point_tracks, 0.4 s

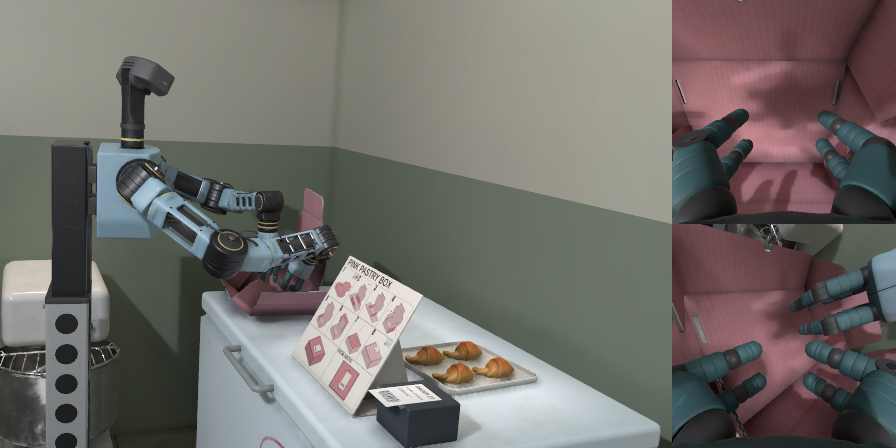R -144 158 2097, -51 52 69, 13 -74 66, 37, tips 18 -27 111, 19 27 111, -19 27 111, -19 -26 111. L -207 152 2190, -6 98 17, -27 -18 95, 70, tips 19 42 127, 19 -44 129, -19 -43 128, -19 45 130. Base. Camera 612, 6 -98 -17
0: (304.7, 258.3, 2.015)
1: (282.6, 286.8, 2.078)
2: (286.1, 270.9, 2.116)
3: (0.018, -0.027, 0.111)
4: (0.019, 0.027, 0.111)
5: (-0.019, 0.027, 0.111)
6: (-0.019, -0.026, 0.111)
10: (266.8, 234.5, 2.170)
11: (262.5, 270.6, 2.233)
12: (268.0, 278.0, 2.148)
13: (0.019, 0.042, 0.127)
14: (0.019, -0.044, 0.129)
15: (-0.019, -0.043, 0.128)
16: (-0.019, 0.045, 0.130)
base: (0.000, 0.000, 0.000)

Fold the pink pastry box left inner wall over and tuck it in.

0: (305.3, 261.1, 2.015)
1: (282.7, 288.8, 2.080)
2: (286.3, 272.6, 2.117)
5: (-0.019, 0.026, 0.110)
6: (-0.019, -0.034, 0.114)
10: (260.0, 212.3, 2.179)
11: (254.5, 251.8, 2.211)
12: (258.2, 253.7, 2.155)
13: (0.019, 0.027, 0.111)
14: (0.019, -0.027, 0.111)
15: (-0.019, -0.027, 0.112)
16: (-0.019, 0.028, 0.112)
